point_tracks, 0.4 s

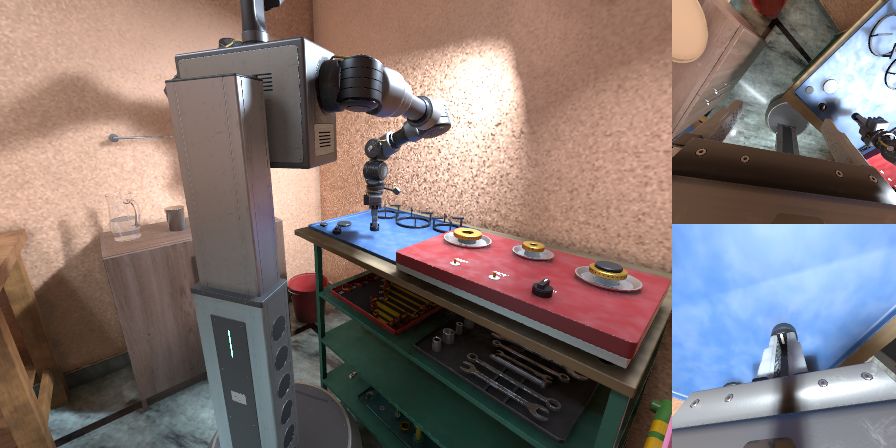R 155 -4 1239, 3 95 30, -9 30 -95, 11. L -169 -380 1373, 3 95 30, 93 9 -36, 110. Base. Camera 436, -2 -95 -30
0: (374.2, 192.4, 1.203)
1: (373.7, 220.8, 1.254)
2: (373.9, 223.1, 1.225)
10: (295.1, 108.5, 1.337)
11: (310.0, 137.1, 1.350)
12: (284.0, 137.5, 1.396)
base: (0.000, 0.000, 0.000)

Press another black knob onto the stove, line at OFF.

0: (391.1, 188.6, 1.092)
1: (389.5, 220.4, 1.137)
2: (390.6, 222.0, 1.118)
10: (295.2, 108.3, 1.336)
11: (310.1, 137.0, 1.348)
12: (284.1, 137.3, 1.395)
